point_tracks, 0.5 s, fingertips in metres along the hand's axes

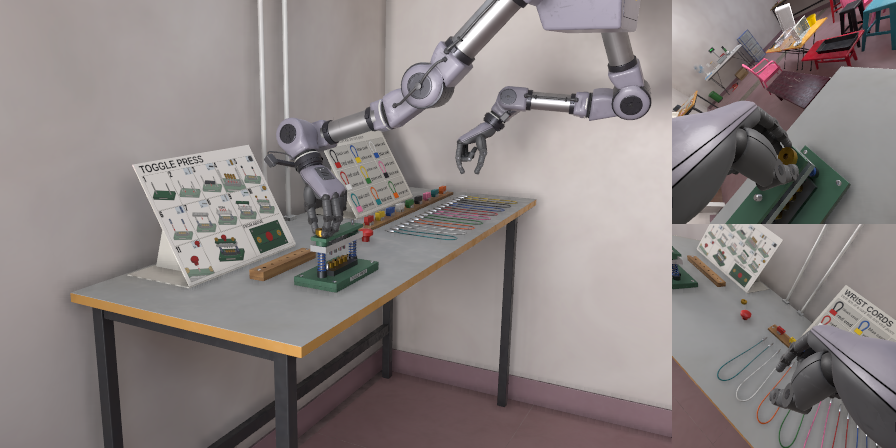R 383 -157 2040, -3 99 10, -97 -5 24, 13, tips 15 27 125, 22 67 126, 5 43 74, -11 40 66, -27 38 59. L -32 11 1560, 0 97 23, -65 -17 74, 23, tips 15 -27 125, 22 -65 125, 5 -64 126, -11 -40 66, -27 -38 59. Base. Camera 496, 0 -97 -23
0: (470.7, 126.0, 2.029)
1: (474.6, 168.4, 2.036)
2: (462.8, 168.0, 2.044)
3 thumb: (0.015, 0.027, 0.125)
4 index: (0.022, 0.067, 0.126)
5 middle: (0.005, 0.043, 0.074)
6 ring: (-0.011, 0.040, 0.066)
7 little: (-0.027, 0.038, 0.059)
10: (320.0, 173.8, 1.532)
11: (314.4, 226.2, 1.576)
12: (326.7, 229.7, 1.544)
13 thumb: (0.015, -0.027, 0.125)
14 index: (0.022, -0.065, 0.125)
15 middle: (0.005, -0.064, 0.126)
16 ring: (-0.011, -0.040, 0.066)
17 little: (-0.027, -0.038, 0.059)
base: (0.000, 0.000, 0.000)

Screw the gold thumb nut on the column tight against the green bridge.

0: (470.8, 126.0, 2.029)
1: (474.7, 168.4, 2.036)
2: (462.9, 168.0, 2.044)
6 ring: (-0.012, 0.040, 0.066)
10: (319.8, 174.2, 1.532)
11: (319.2, 227.0, 1.572)
12: (321.5, 229.7, 1.548)
13 thumb: (0.016, -0.038, 0.122)
14 index: (0.022, -0.062, 0.124)
15 middle: (0.005, -0.059, 0.124)
16 ring: (-0.011, -0.040, 0.061)
17 little: (-0.027, -0.038, 0.056)
